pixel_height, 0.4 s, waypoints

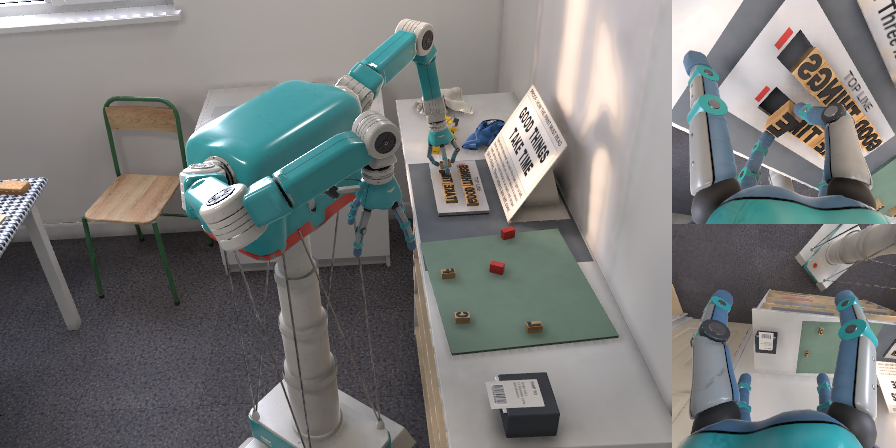R 26 800 1086, 0 100 0, 63 0 78, 126, tips 0 -73 123, 72 0 123, 0 72 123, -72 0 123. L 278 1224 2039, 17 98 -8, 98 -18 -1, 35, tips 0 24 123, 89 0 114, 0 -25 123, -91 0 113. Base. Camera 1288, -4 58 81, 100 8 0

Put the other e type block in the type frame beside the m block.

R379231488500500500500 L444161061500500500485t500497500i504500496m500503500r497500498 B500500500
